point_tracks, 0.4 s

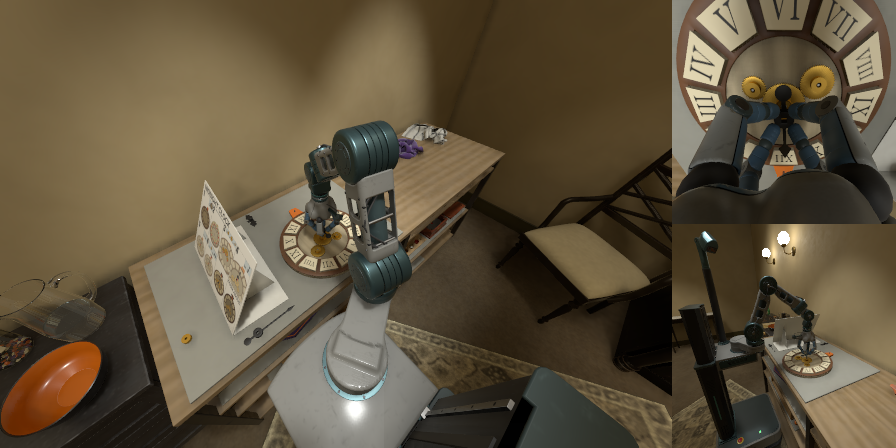R -54 15 870, 0 67 74, -100 -5 4, 23, tips 0 -21 157, 21 0 157, 0 21 157, -21 0 157. Base. Head -41 48. Camera 1567, 0 -67 -74
0: (319.7, 204.4, 0.781)
1: (326.7, 227.3, 0.869)
2: (315.7, 226.7, 0.871)
3: (0.000, -0.021, 0.157)
4: (0.021, 0.000, 0.157)
5: (0.000, 0.021, 0.157)
6: (-0.021, 0.000, 0.157)
base: (0.000, 0.000, 0.000)
head: (-0.708, 0.838)

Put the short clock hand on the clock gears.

0: (319.4, 204.6, 0.783)
1: (324.5, 227.4, 0.871)
2: (317.3, 226.8, 0.873)
3: (0.000, -0.014, 0.154)
4: (0.009, 0.000, 0.151)
5: (0.000, 0.010, 0.151)
6: (-0.010, 0.000, 0.151)
